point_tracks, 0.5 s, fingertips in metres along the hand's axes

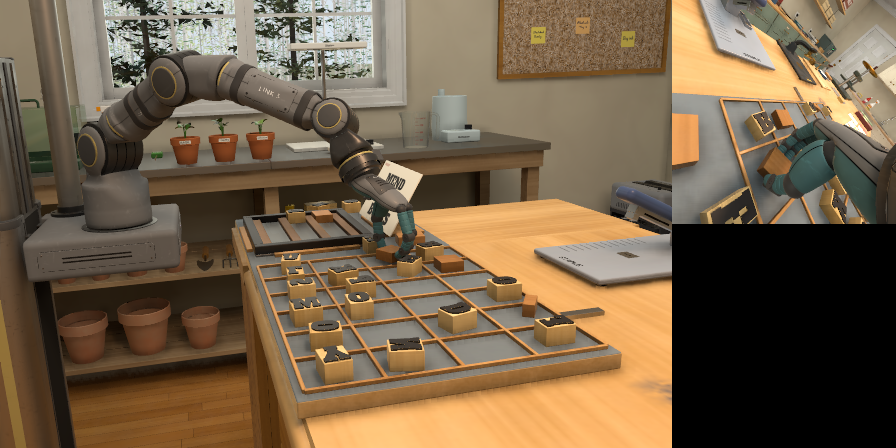R 86 36 939, 4 97 23, 66 15 -74, 29, tips 13 18 104, 17 60 105, 3 61 105. Base. Camera 297, -4 -97 -23
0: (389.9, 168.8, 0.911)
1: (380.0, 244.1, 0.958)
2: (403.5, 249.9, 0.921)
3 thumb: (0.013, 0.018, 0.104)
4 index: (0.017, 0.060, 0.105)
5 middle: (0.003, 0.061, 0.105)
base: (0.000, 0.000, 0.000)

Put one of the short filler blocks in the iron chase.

0: (384.9, 134.1, 0.901)
1: (378.7, 212.1, 0.944)
2: (393.7, 216.0, 0.917)
3 thumb: (0.014, 0.030, 0.102)
4 index: (0.017, 0.052, 0.104)
5 middle: (0.004, 0.058, 0.104)
